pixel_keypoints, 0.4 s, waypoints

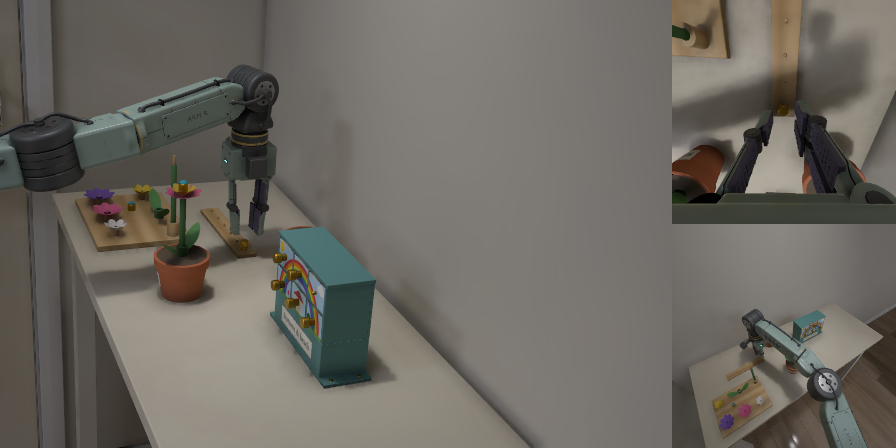R -160 -3 1733, -8 92 39, 89 -11 43, 28. Base. Camera 746, 8 -92 -39

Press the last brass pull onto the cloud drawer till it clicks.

R411407501 B500500500
